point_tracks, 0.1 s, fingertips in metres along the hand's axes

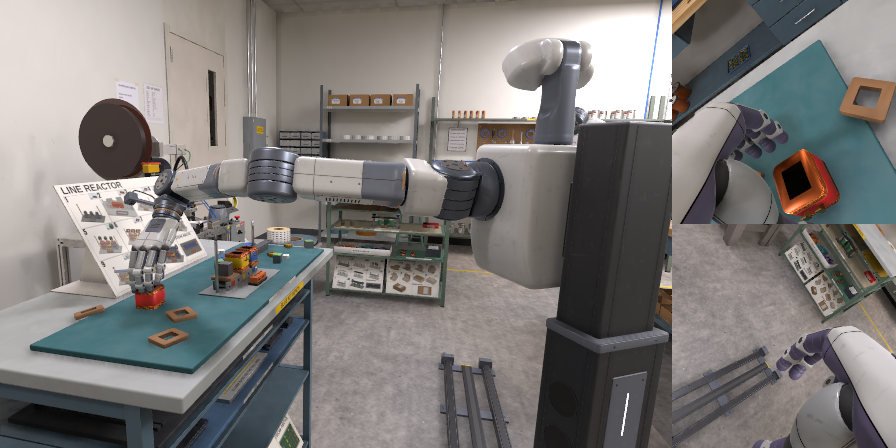R 659 -133 1377, -1 98 18, -31 -18 93, 66, tips 15 6 125, 24 87 126, 6 87 126, -9 40 66, -21 39 60. L -411 124 923, -2 98 18, 10 -17 98, 77, tips 15 -1 124, 21 -93 126, 4 -93 125, -13 -94 121, -28 -94 107. Base. Camera 1223, 2 -98 -18
0: (538.9, 145.5, 1.355)
1: (545.3, 183.8, 1.337)
2: (525.5, 181.5, 1.417)
3 thumb: (0.015, 0.006, 0.125)
4 index: (0.024, 0.087, 0.126)
5 middle: (0.006, 0.087, 0.126)
6 ring: (-0.009, 0.040, 0.066)
7 little: (-0.021, 0.039, 0.060)
10: (145.7, 225.7, 0.902)
11: (159.9, 272.7, 0.971)
12: (136.4, 286.2, 0.876)
13 thumb: (0.015, -0.001, 0.124)
14 index: (0.021, -0.093, 0.126)
15 middle: (0.004, -0.093, 0.125)
16 ring: (-0.013, -0.094, 0.121)
17 little: (-0.028, -0.094, 0.107)
base: (0.000, 0.000, 0.000)

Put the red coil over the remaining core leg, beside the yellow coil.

4 index: (0.024, 0.088, 0.126)
6 ring: (-0.010, 0.040, 0.065)
7 little: (-0.021, 0.039, 0.059)
10: (145.8, 232.7, 0.903)
11: (159.9, 279.1, 0.972)
12: (136.5, 293.3, 0.877)
14 index: (0.021, -0.094, 0.125)
15 middle: (0.004, -0.094, 0.125)
